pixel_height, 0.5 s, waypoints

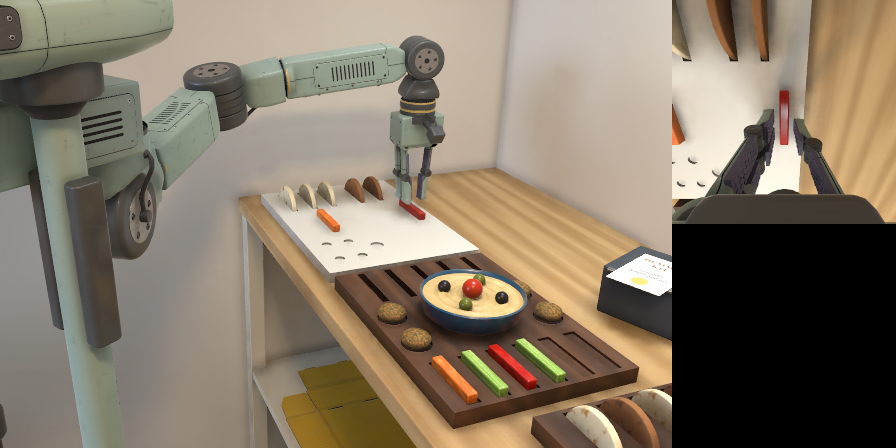R 151 455 1284, 0 100 0, 93 0 37, 24. Base. Camera 517, 1 38 93, 100 -2 0

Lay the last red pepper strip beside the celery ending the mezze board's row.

R411200042500500500500 B500500500
